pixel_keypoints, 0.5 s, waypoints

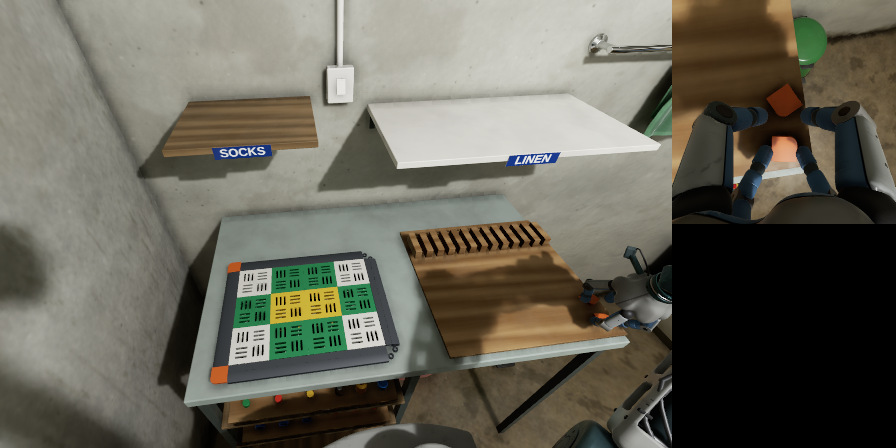R 664 213 780, 1 49 87, 69 62 -36, 59, tips 0 -41 157, 41 0 157, 0 37 158, -35 0 158. Base. Camera 1540, 0 -74 -67

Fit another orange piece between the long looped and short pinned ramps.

R813592472757603473784631479t500500500i500500500m500493498r507500498 B500500500
